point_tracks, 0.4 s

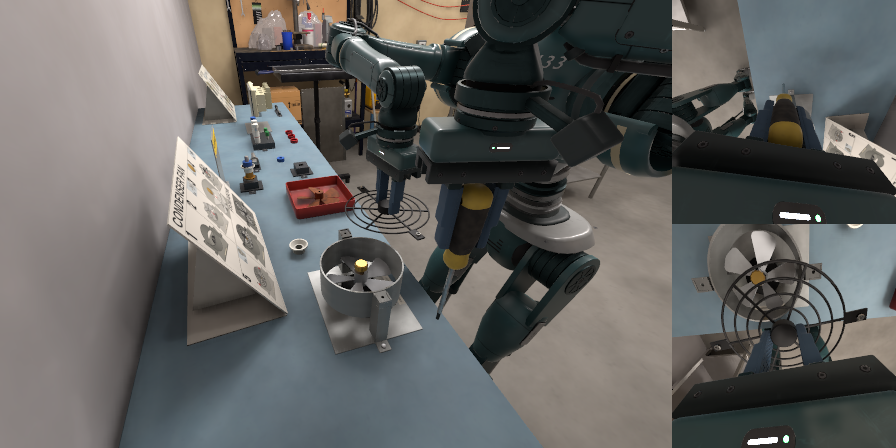R 101 -42 598, 0 83 56, -42 -51 75, 34. L 136 12 332, 1 83 56, -100 3 -2, 29. Base. Camera 508, 0 -83 -56
0: (393.5, 141.9, 0.531)
1: (394.5, 208.2, 0.578)
2: (379.4, 195.5, 0.619)
10: (490.9, 121.9, 0.265)
11: (438.1, 234.5, 0.331)
12: (482.5, 233.3, 0.332)
base: (0.000, 0.000, 0.000)

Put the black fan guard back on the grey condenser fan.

0: (369.0, 181.9, 0.510)
1: (366.4, 242.5, 0.569)
2: (362.4, 236.4, 0.584)
10: (491.0, 121.3, 0.265)
11: (451.2, 233.8, 0.331)
12: (469.4, 233.3, 0.332)
